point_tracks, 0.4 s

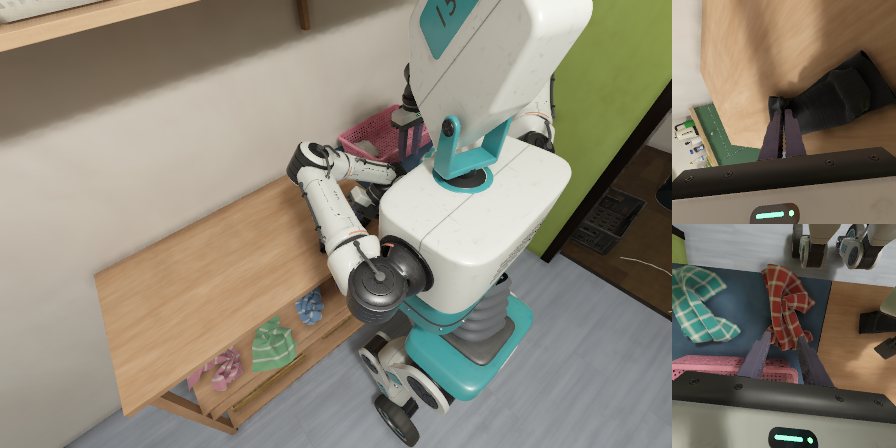R 243 -235 1007, 9 66 75, -82 47 -31, 45. L 3 28 961, -65 64 42, 71 30 64, 5. Base. Camera 773, -9 -66 -75
0: (410.9, 120.2, 0.917)
1: (414.6, 149.1, 1.017)
2: (400.0, 156.8, 0.997)
10: (361.6, 207.1, 0.911)
11: (338.7, 232.9, 0.969)
12: (333.1, 230.7, 0.953)
base: (0.000, 0.000, 0.000)

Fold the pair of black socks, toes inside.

0: (410.9, 120.2, 0.917)
1: (414.5, 149.0, 1.017)
2: (400.0, 156.8, 0.997)
10: (360.6, 206.6, 0.908)
11: (339.3, 233.2, 0.971)
12: (330.3, 229.6, 0.945)
